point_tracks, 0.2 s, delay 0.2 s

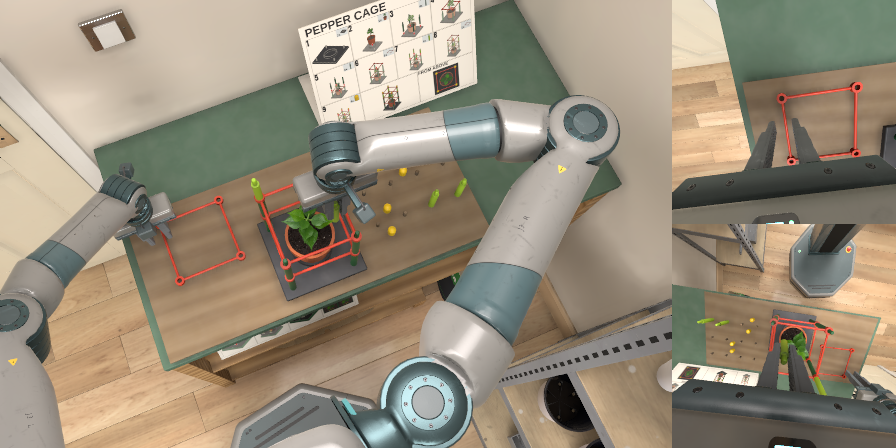R -1 -26 1138, 0 30 95, -92 37 -12, 15. L -402 27 1426, 0 30 95, 92 -38 12, 30. Base. Camera 1428, 0 -30 -95
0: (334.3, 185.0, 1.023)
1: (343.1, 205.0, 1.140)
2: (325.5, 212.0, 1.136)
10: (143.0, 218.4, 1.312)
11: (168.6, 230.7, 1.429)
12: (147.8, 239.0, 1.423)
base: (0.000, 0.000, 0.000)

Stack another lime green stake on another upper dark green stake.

0: (282.1, 218.1, 0.990)
1: (292.8, 237.2, 1.105)
2: (282.0, 241.5, 1.103)
10: (143.0, 218.4, 1.311)
11: (168.6, 230.6, 1.429)
12: (147.8, 239.0, 1.423)
